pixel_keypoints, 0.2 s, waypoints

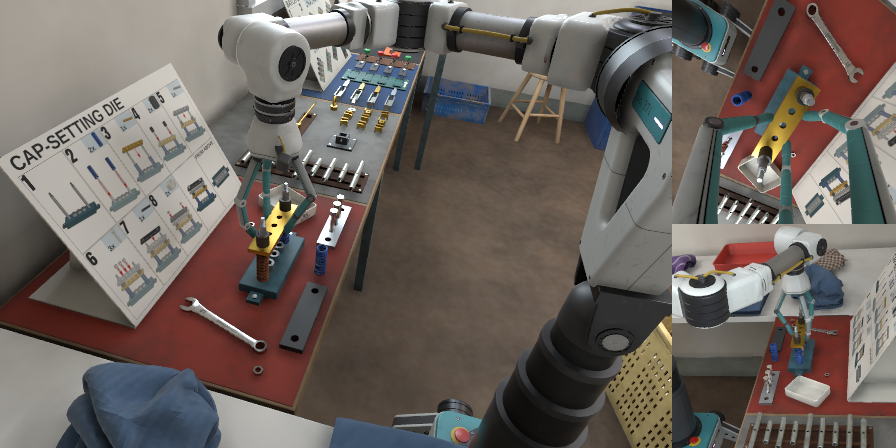R -109 1 816, -9 80 60, -96 -22 15, 50, tips 0 -24 198, 28 21 201, -28 21 201. Base. Camera 597, 9 -79 -60

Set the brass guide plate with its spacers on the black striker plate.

R438377468452477472421467470t500526491i505487499m495487499 B500500500
